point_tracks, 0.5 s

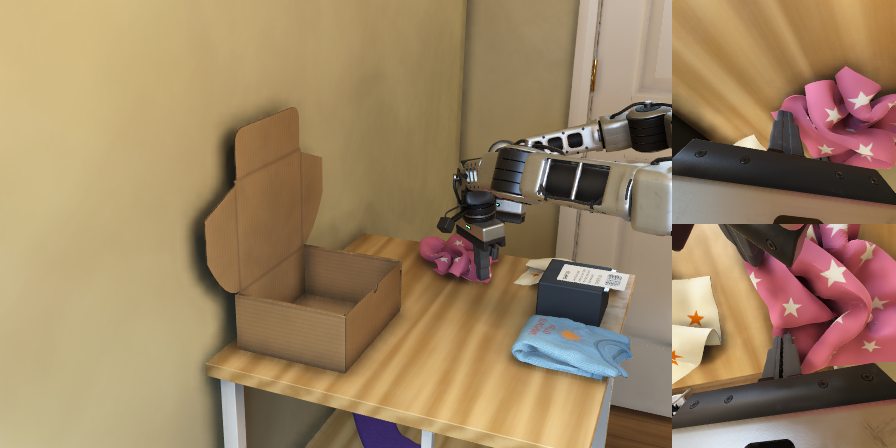R 330 62 1705, -9 98 16, -91 -14 39, 2. L 292 97 1607, 13 92 38, -35 -31 88, 0. Base. Camera 652, 0 -94 -34
0: (497.8, 196.1, 1.686)
1: (496.1, 253.1, 1.701)
2: (485.9, 251.4, 1.709)
10: (478.0, 216.5, 1.562)
11: (479.3, 270.1, 1.616)
12: (484.4, 273.8, 1.598)
base: (0.000, 0.000, 0.000)

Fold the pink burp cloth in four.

0: (498.0, 197.0, 1.687)
1: (496.5, 254.0, 1.701)
2: (486.2, 252.4, 1.709)
10: (484.2, 206.2, 1.556)
11: (476.4, 258.2, 1.623)
12: (490.9, 268.3, 1.574)
